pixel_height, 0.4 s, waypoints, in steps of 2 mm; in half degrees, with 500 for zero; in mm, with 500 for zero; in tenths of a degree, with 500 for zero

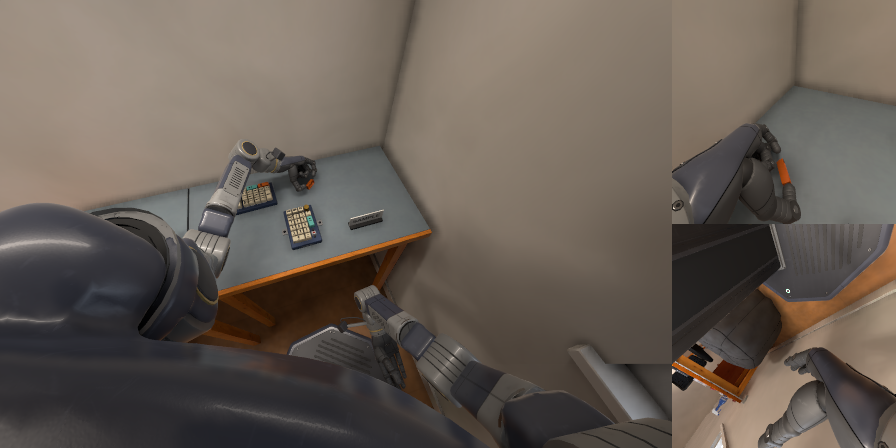R 167 782 -49, 34 -27 -90, 12 96 -24, 96, tips 15 -12 123, 21 106 124, 4 106 125, -13 107 122, -28 104 102. L -89 619 541, 51 82 -27, -47 1 -88, 30, tips 16 -16 107, 16 -78 108, 7 -43 74, -10 -40 66, -22 -39 59. Base. Camera 1438, 0 86 52, 100 0 0

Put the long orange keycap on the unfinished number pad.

R395383328 L310185400500500500501t500500501i500500500m500500500r500500500l500500500 B500500500
